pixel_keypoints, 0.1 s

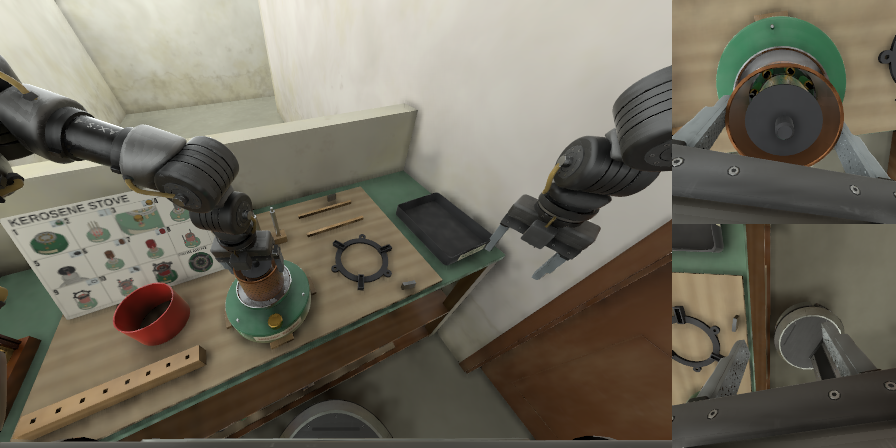R 359 68 451, 0 70 71, 64 55 -54, 79. L -189 105 539, -1 61 80, 100 -4 4, 102. Base. Head 0 45. Camera 652, 0 -70 -71

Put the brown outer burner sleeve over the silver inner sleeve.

R717484500 L405526505445564504397567505 B500500500
